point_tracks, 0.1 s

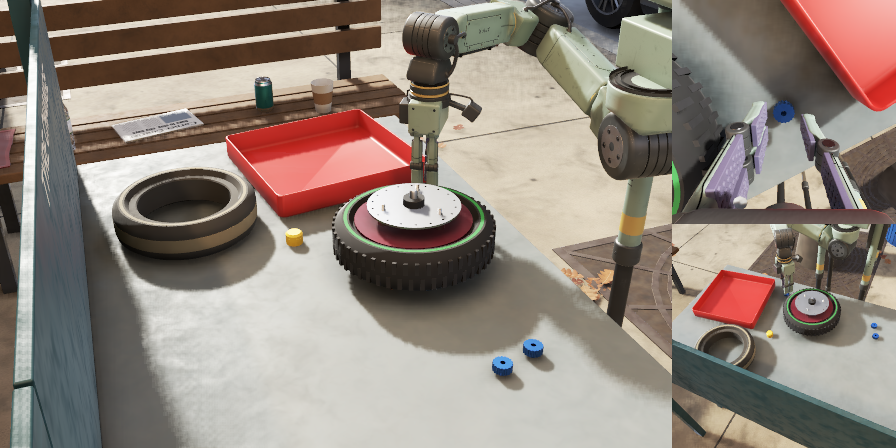R 157 -82 1375, 4 87 49, 30 -48 82, 33. Camera 1547, -4 -87 -49
0: (428.0, 110.0, 1.316)
1: (423.2, 182.3, 1.353)
2: (429.6, 168.9, 1.397)

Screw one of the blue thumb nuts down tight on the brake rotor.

0: (428.0, 114.6, 1.320)
1: (423.0, 186.5, 1.357)
2: (429.6, 173.1, 1.401)
